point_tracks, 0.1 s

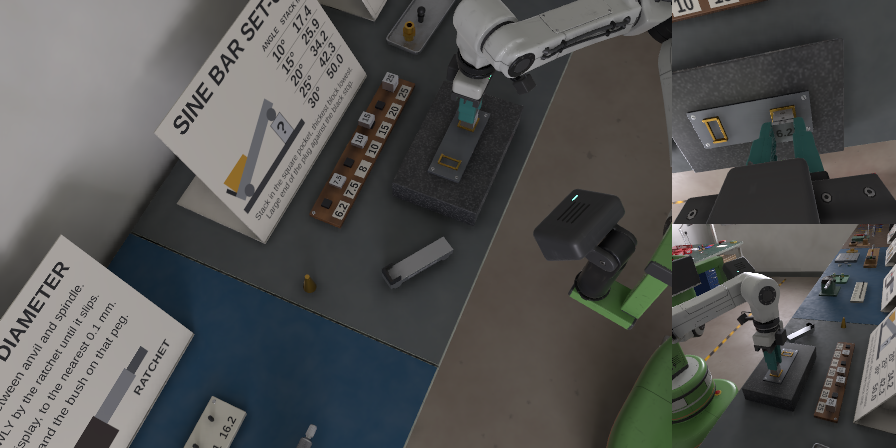R 241 -207 1298, 7 46 89, 43 -81 38, 23. Camera 1175, -7 -45 -89
0: (476.1, 64.5, 1.191)
1: (464.9, 116.9, 1.290)
2: (473.5, 99.0, 1.306)

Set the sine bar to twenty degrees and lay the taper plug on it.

0: (475.7, 65.6, 1.194)
1: (463.2, 120.6, 1.290)
2: (474.4, 97.2, 1.311)
